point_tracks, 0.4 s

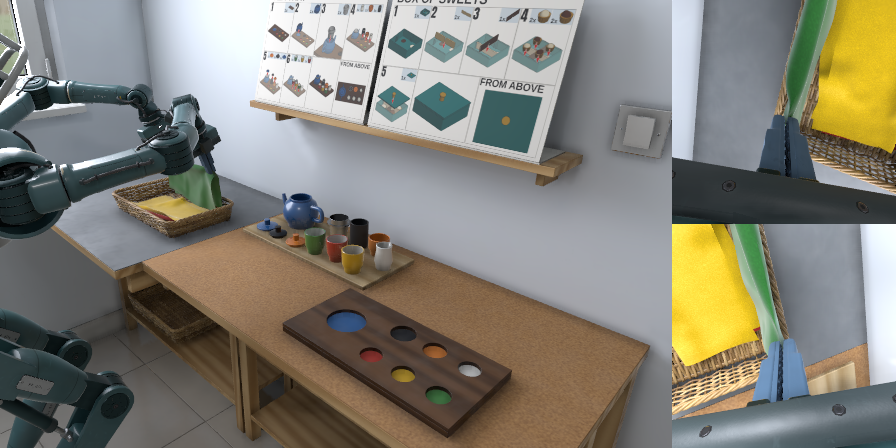R -374 -164 1563, 17 73 66, 66 -58 48, 2. L -530 -221 1697, 30 79 54, -65 58 -50, 2. Base. Camera 631, 1 -92 -40
0: (195.4, 133.8, 1.483)
1: (206.3, 169.8, 1.557)
2: (212.0, 165.9, 1.568)
10: (153.0, 121.4, 1.632)
11: (168.1, 156.4, 1.691)
12: (173.6, 152.9, 1.702)
base: (0.000, 0.000, 0.000)

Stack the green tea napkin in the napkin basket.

0: (191.1, 141.2, 1.480)
1: (202.4, 176.7, 1.555)
2: (207.6, 173.1, 1.565)
10: (148.8, 127.7, 1.628)
11: (164.4, 162.3, 1.687)
12: (169.4, 159.1, 1.697)
